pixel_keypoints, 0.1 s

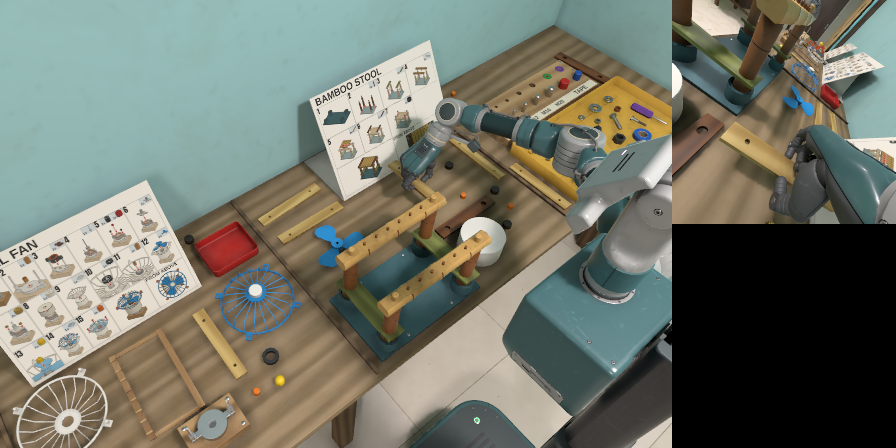R 219 -104 1497, -1 61 79, -79 48 -38, 14, tips 17 26 106, 18 67 107, 6 43 71, -10 40 63, -20 38 55. Base. Camera 1181, 0 -61 -80

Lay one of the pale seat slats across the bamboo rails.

R587375468583422469578427472t501502498i501496499m500500500r500500501l501500500 B500500500
